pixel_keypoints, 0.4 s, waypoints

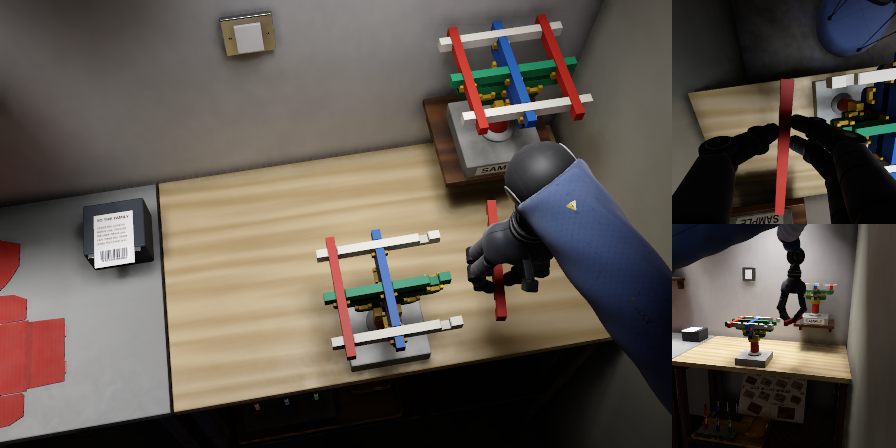R 268 87 1208, -4 46 89, -100 -4 -2, 10, tips 0 -17 176, 15 16 178, -15 16 178. Base. Camera 1343, -1 -47 -88

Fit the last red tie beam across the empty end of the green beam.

R642540476632588478619589477t500512495i500491497m500491497 B500500500
